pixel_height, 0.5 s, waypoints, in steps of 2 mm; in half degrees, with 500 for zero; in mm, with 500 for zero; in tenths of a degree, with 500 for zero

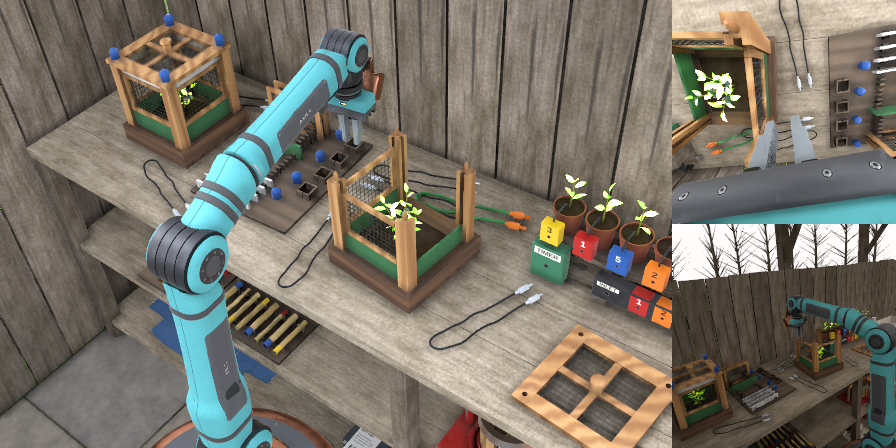R -63 1164 1514, 0 100 0, -85 0 52, 19. Base. Camera 2298, -6 69 73, 100 9 0

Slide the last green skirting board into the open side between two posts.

R316125533500427500500 B500500500
